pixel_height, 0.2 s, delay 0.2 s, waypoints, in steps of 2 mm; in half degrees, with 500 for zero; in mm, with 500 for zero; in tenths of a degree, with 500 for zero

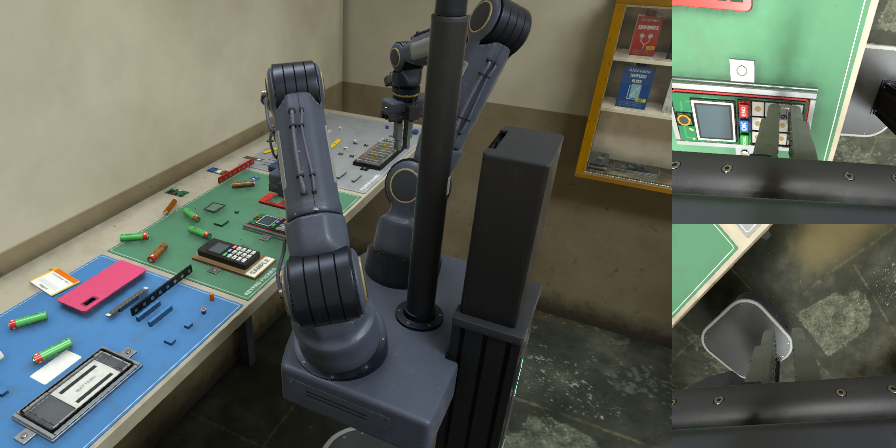R 173 512 1331, 0 100 0, 89 0 46, 15. L -97 650 1179, 0 100 0, 88 0 -47, 8. Base. Camera 1535, 0 49 87, 100 -1 0

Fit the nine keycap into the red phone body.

R401143512 L293218444500499500507
